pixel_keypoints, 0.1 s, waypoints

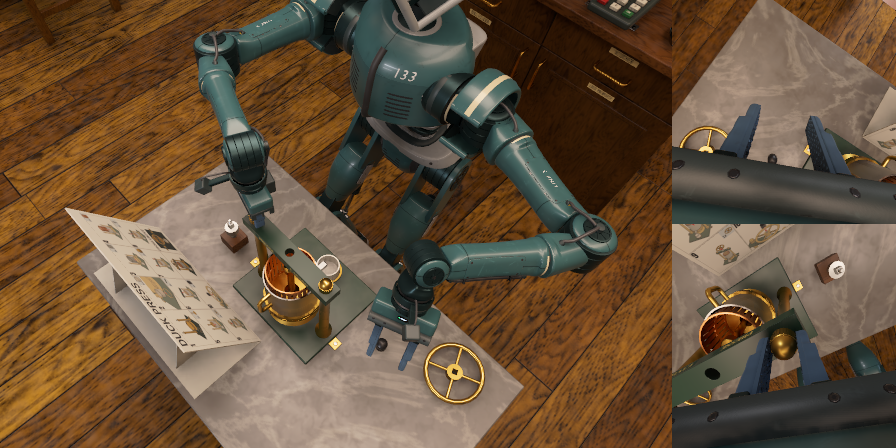R -165 -19 1051, -4 51 86, -46 -77 44, 27. L 93 236 918, -25 83 50, -91 -38 18, 50. Base. Camera 1178, 4 -51 -86

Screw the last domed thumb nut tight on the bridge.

R413435499420497499418473499 L571619499532681500568706500 B500500500
